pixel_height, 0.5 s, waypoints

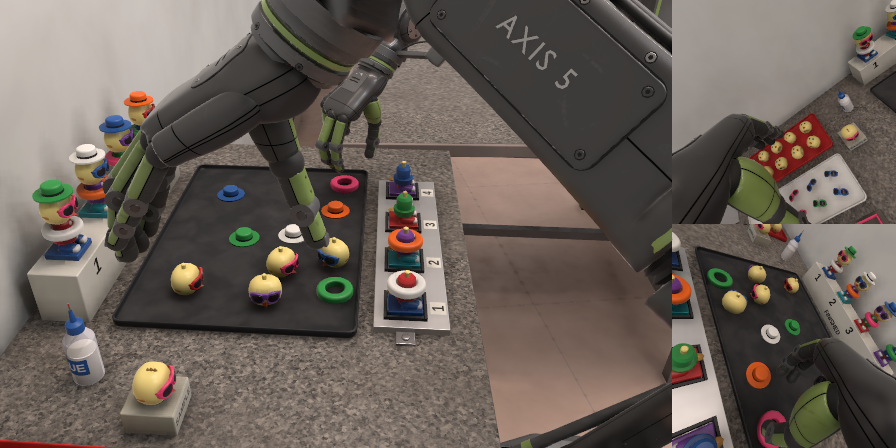R 27 448 907, 0 100 0, -79 0 -62, 52, tips 15 13 124, 24 81 125, 6 80 125, -10 40 66, -22 39 59. L -73 228 352, 0 100 0, 100 0 -8, 96, tips 15 12 123, 21 -106 124, 4 -106 125, -13 -107 122, -28 -104 102. Base. Camera 530, 0 54 84, 100 0 0

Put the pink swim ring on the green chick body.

R343151069501495500499t500500500i500500500m500500500r500500500l500500500 L227228302 B500500500
